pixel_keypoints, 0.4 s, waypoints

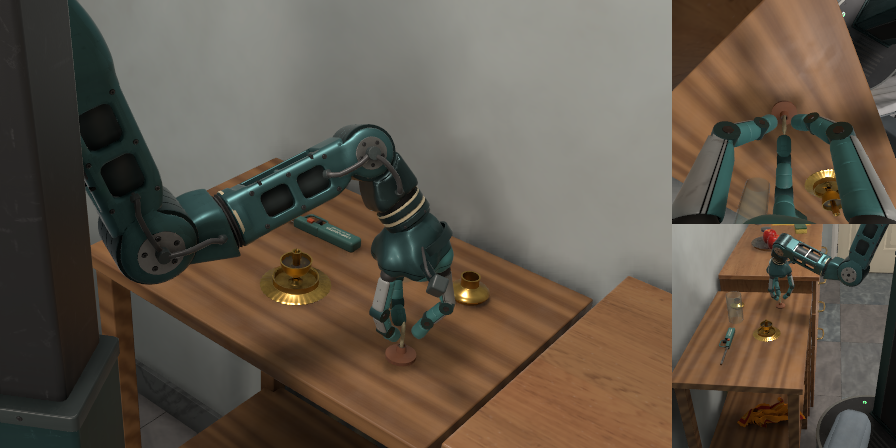R 87 127 1272, -5 86 52, -96 -18 20, 21, tips 0 -18 153, 16 9 153, -16 9 153. Base. Camera 812, 5 -86 -52

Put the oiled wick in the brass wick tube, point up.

R575528500575650501558645499t500510500i492495500m508495500 B500500500
